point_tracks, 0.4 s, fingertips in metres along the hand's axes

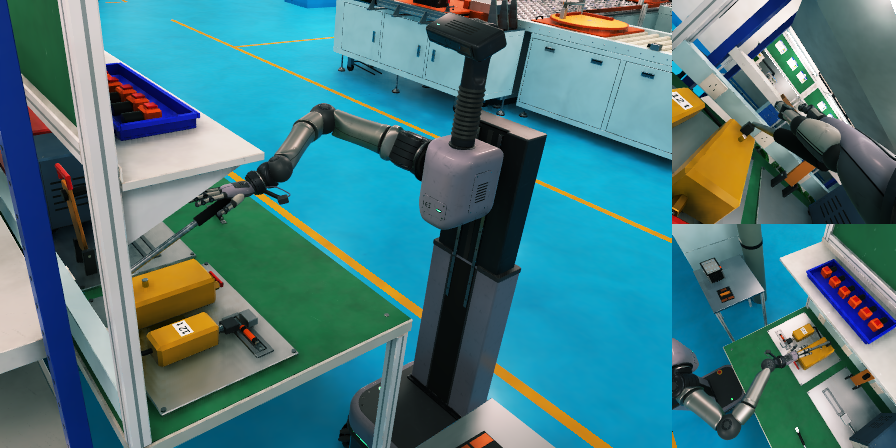R -294 -13 1492, -49 85 17, -70 -27 -66, 41, tips 58 74 73, 29 122 78, 5 132 82, -19 124 79. Camera 956, 7 -87 -49
0: (240.3, 176.6, 1.471)
1: (228.1, 221.1, 1.512)
2: (208.1, 214.6, 1.472)
3 thumb: (0.058, 0.074, 0.073)
4 index: (0.029, 0.122, 0.078)
5 middle: (0.005, 0.132, 0.082)
6 ring: (-0.019, 0.124, 0.079)

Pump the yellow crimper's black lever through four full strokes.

0: (252.0, 209.5, 1.539)
1: (239.8, 251.4, 1.579)
2: (221.0, 245.7, 1.538)
3 thumb: (0.057, 0.074, 0.073)
4 index: (0.029, 0.123, 0.078)
5 middle: (0.004, 0.131, 0.082)
